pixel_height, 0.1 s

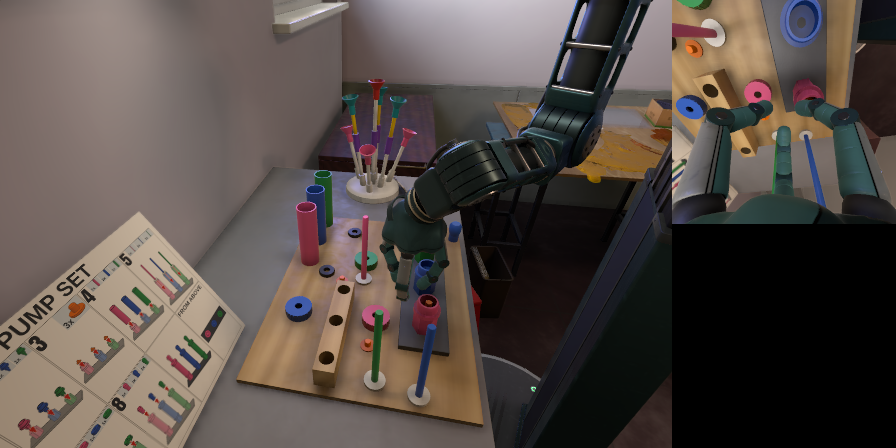R 114 431 449, 0 100 -1, 61 0 -80, 32, tips 0 -24 153, 21 12 153, -21 12 152. Base. Camera 549, -1 56 83, 100 2 0

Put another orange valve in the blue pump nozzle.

R385289111500513500501t500499500i501500500m499500500 B500500500
